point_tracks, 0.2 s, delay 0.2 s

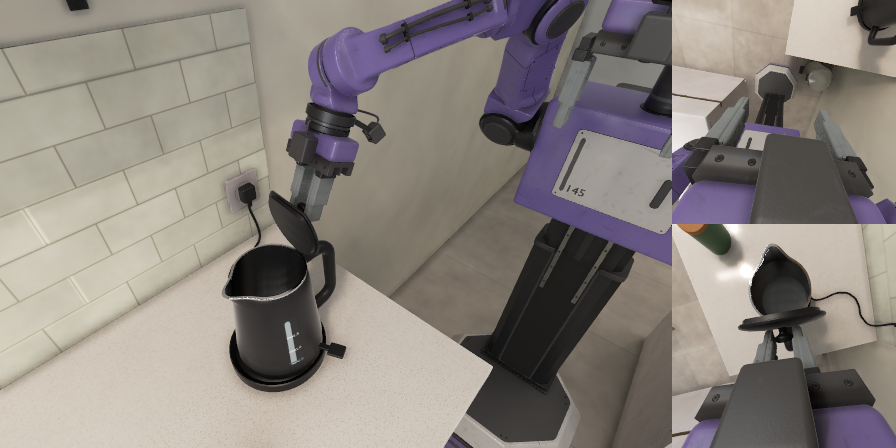R -47 -24 567, -28 87 40, -66 -48 58, 25. L 304 -105 404, 0 77 63, -74 -43 52, 94. Camera 634, 0 -77 -63
0: (325.2, 131.1, 0.519)
1: (313.6, 213.9, 0.554)
2: (295.4, 200.6, 0.581)
10: (678.1, -0.3, 0.328)
11: (558.5, 112.5, 0.434)
12: (677.1, 143.2, 0.374)

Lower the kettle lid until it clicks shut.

0: (320.7, 131.7, 0.516)
1: (308.8, 214.7, 0.551)
2: (291.8, 202.1, 0.576)
10: (678.5, -0.7, 0.328)
11: (558.9, 112.1, 0.434)
12: (677.5, 142.7, 0.374)
